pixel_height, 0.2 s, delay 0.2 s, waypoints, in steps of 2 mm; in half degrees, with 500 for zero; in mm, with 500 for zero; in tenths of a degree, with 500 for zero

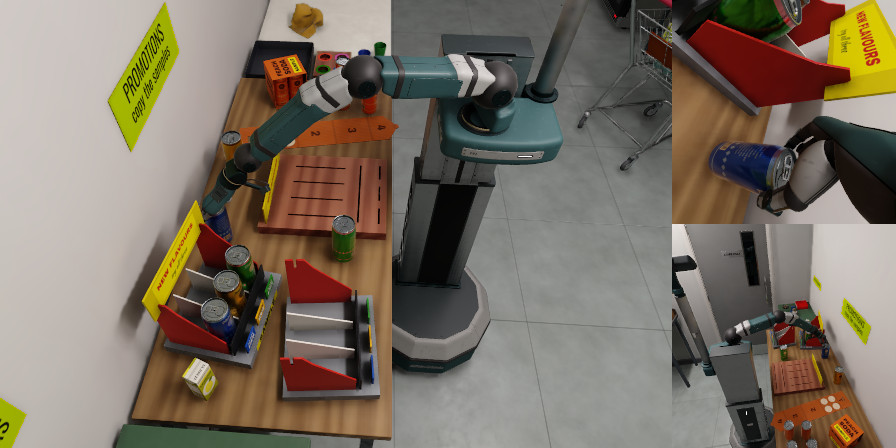R -357 1073 907, -32 85 42, -64 14 -75, 42, tips 16 7 124, 15 84 126, 6 43 68. Base. Camera 2110, 0 78 62, 100 1 0

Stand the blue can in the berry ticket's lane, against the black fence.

R214210515497505497485t501518499i502482499m500500496 B500500500
